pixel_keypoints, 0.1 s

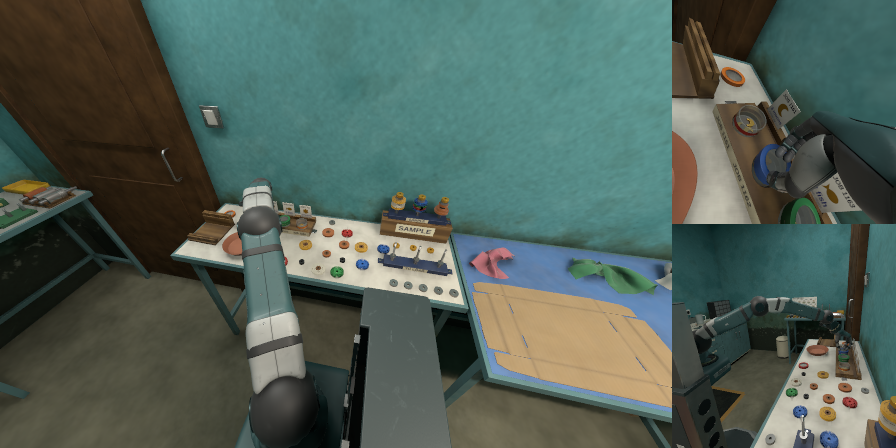R -325 -43 1052, 0 77 64, -29 -62 73, 22, tips 14 25 123, 20 60 123, 4 64 123. Base. Head -79 39. Camera 1496, 0 -77 -63

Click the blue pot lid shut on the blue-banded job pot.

R424453503430488508429483498t502508499i500500501m500501500 B500500500 E500500
